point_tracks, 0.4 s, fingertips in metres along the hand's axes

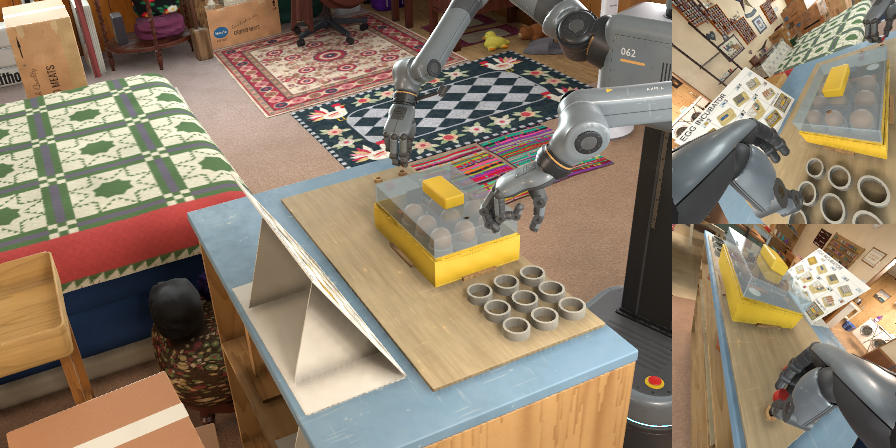R 175 -167 1937, 9 85 51, -43 50 -75, 13, tips 17 31 124, 25 61 124, 6 61 125, -14 43 56. L 326 -2 1376, 9 85 52, 96 6 -26, 51, tips 17 -13 124, 27 -80 124, 6 -80 125, -13 -40 67. Base. Camera 1704, -9 -85 -51
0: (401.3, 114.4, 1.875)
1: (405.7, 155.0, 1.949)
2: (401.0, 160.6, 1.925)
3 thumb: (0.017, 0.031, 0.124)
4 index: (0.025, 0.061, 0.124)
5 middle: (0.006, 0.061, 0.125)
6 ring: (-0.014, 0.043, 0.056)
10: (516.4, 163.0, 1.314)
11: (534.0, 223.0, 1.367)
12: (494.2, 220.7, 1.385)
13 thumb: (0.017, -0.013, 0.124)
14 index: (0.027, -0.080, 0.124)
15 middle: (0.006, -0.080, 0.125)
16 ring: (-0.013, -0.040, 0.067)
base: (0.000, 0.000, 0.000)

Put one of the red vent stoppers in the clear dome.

0: (412.7, 105.9, 1.771)
1: (415.6, 150.4, 1.840)
2: (413.3, 153.9, 1.825)
3 thumb: (0.019, 0.049, 0.118)
4 index: (0.024, 0.053, 0.122)
5 middle: (0.006, 0.051, 0.121)
6 ring: (-0.013, 0.042, 0.057)
10: (516.7, 163.1, 1.314)
11: (534.1, 223.1, 1.366)
12: (494.5, 220.8, 1.385)
14 index: (0.026, -0.080, 0.124)
